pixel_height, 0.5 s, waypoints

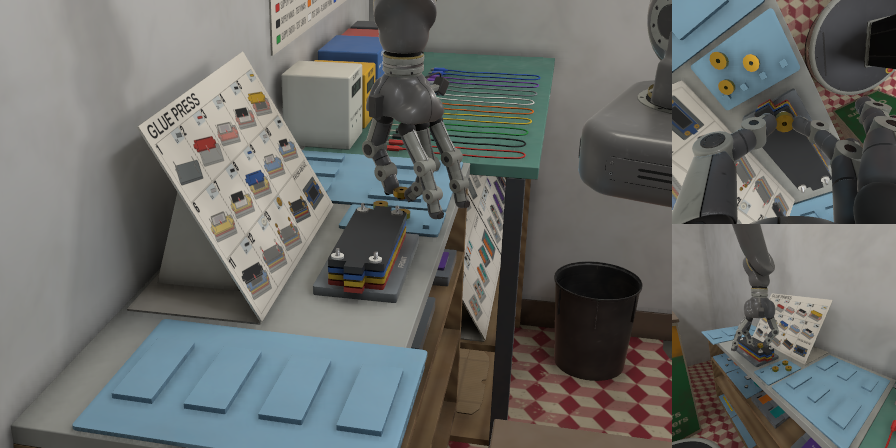R 95 517 1359, 0 100 0, 69 0 -73, 18, tips 0 -21 175, 30 95 176, 0 20 177, -30 96 176. Base. Camera 616, 0 39 92, 100 1 0

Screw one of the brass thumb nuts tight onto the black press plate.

R398187097500500500485t500512496i500500500m500481493r500500500 B500500500
